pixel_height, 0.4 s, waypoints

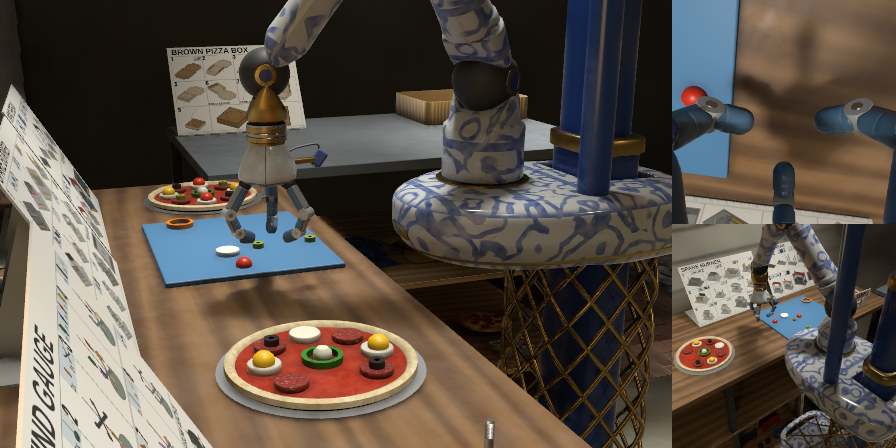R -105 375 1242, 0 100 0, 0 0 -100, 50, tips 0 -33 134, 28 17 133, -29 16 134. Base. Camera 459, 0 27 96, 100 1 0

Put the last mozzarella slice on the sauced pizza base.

R227225064500495500501t500499500i500500500m500500500 B500500500
